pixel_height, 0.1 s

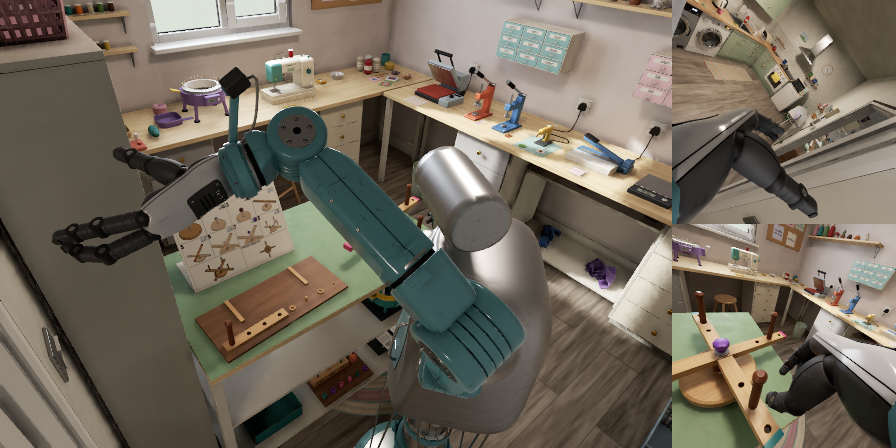R 382 919 1270, -40 91 14, 25 -4 97, 19, tips 15 23 124, 15 70 125, 7 44 73. L -247 253 374, -97 7 21, 18 -34 92, 96, tips 15 12 123, 21 -106 124, 4 -106 125. Base. Camera 1120, 2 60 80, 100 -3 0

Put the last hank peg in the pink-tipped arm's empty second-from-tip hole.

R425209226500492500501t500500500i500500500m500500501 L097193867 B500500500
